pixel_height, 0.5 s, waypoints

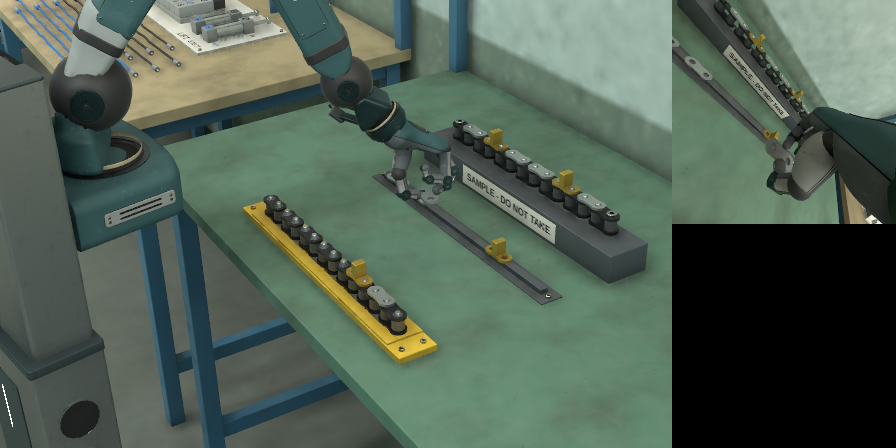R 103 825 1493, 8 97 -21, 93 0 36, 10, tips 17 29 107, 18 63 108, 6 44 67. Base. Camera 950, -2 50 87, 100 5 0

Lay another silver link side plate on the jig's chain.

R427198125500500500497t500501499i501495498 B455500518
